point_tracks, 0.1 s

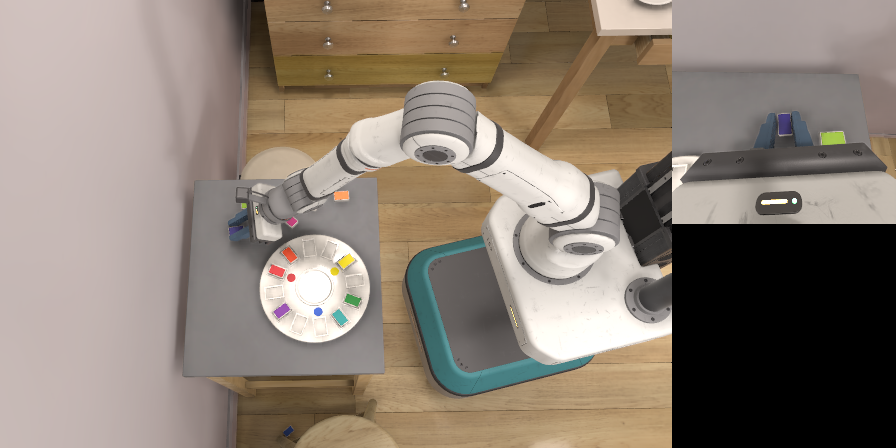R -210 12 1320, -68 33 65, -14 -94 32, 22. Base. Camera 2072, 0 -33 -95
0: (270.0, 208.9, 1.242)
1: (235.5, 238.1, 1.313)
2: (233.7, 219.1, 1.327)
base: (0.000, 0.000, 0.000)

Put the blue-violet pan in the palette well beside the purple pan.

0: (270.0, 208.9, 1.242)
1: (235.4, 236.2, 1.315)
2: (233.9, 220.9, 1.326)
